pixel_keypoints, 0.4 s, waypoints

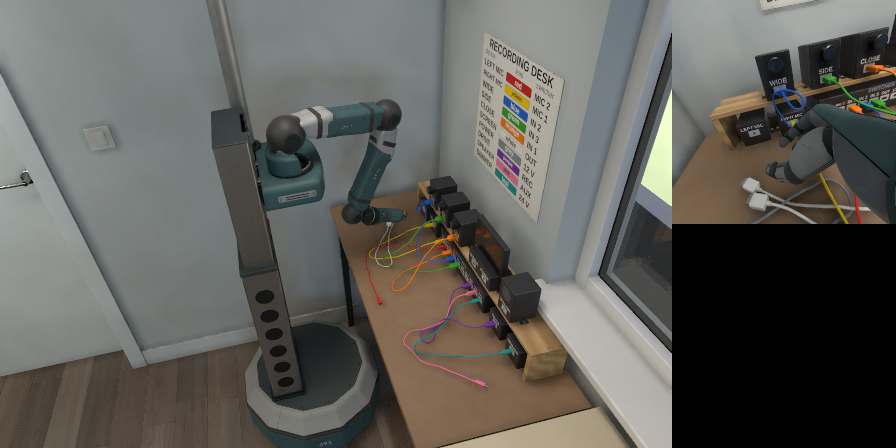R 230 -35 1896, 31 2 95, 94 11 -31, 17, tips 15 24 125, 15 69 125, 6 44 74. Base. Camera 1219, -9 -79 -60

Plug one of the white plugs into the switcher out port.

R553492517554493516563495517t500500500i500500500m500500499 B500500500
